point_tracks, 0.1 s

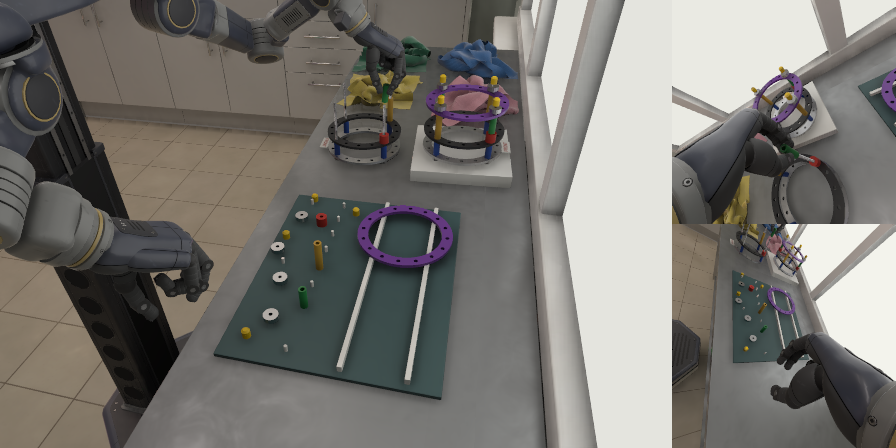R -194 86 590, 5 79 61, 75 -43 50, 33, tips 14 23 125, 24 71 125, 6 71 126, -10 40 66, -21 39 59. L 108 -298 1106, 5 79 62, -100 3 5, 4, tips 15 -36 124, 24 -56 126, 7 -55 125, -10 -43 56, -22 -42 51. Base. Camera 641, -4 -79 -62
0: (139.1, 214.9, 0.517)
1: (147.2, 308.8, 0.577)
2: (188.6, 286.0, 0.603)
3: (0.014, 0.023, 0.125)
4: (0.024, 0.071, 0.125)
5: (0.006, 0.071, 0.126)
6: (-0.010, 0.040, 0.066)
7: (-0.021, 0.039, 0.059)
10: (384.8, 30.6, 1.032)
11: (378.7, 86.9, 1.107)
12: (389.9, 86.4, 1.106)
13: (0.015, -0.036, 0.124)
14: (0.024, -0.056, 0.126)
15: (0.007, -0.055, 0.125)
16: (-0.010, -0.043, 0.056)
17: (-0.022, -0.042, 0.051)
base: (0.000, 0.000, 0.000)

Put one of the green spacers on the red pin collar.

0: (139.0, 214.9, 0.517)
1: (147.3, 308.7, 0.577)
2: (188.5, 286.0, 0.603)
6: (-0.010, 0.041, 0.065)
10: (384.0, 31.4, 1.034)
11: (379.2, 87.7, 1.107)
12: (388.4, 87.3, 1.106)
13: (0.017, -0.048, 0.121)
14: (0.022, -0.049, 0.124)
15: (0.006, -0.050, 0.123)
16: (-0.010, -0.044, 0.055)
17: (-0.021, -0.042, 0.051)
